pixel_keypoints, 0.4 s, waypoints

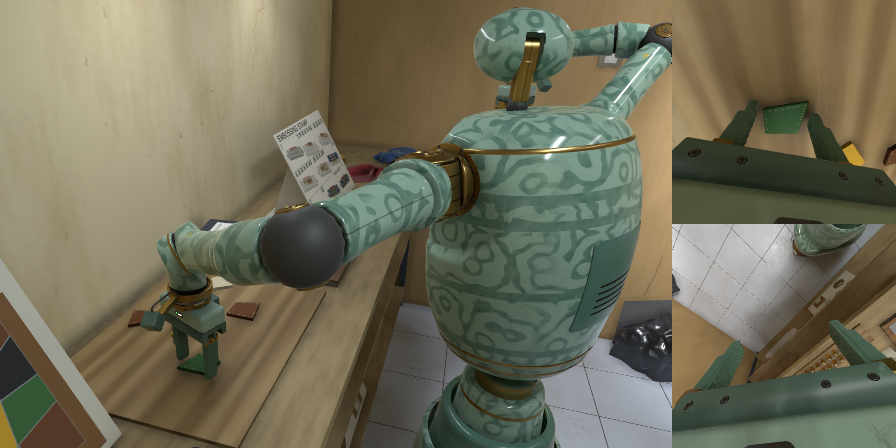R 464 -247 1301, -4 92 40, -77 22 -60, 110. L -238 233 830, -5 92 40, -79 -28 54, 65. Base. Camera 585, 4 -92 -40

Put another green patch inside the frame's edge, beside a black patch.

R680292500 L355616503347690499375718506 B500500500
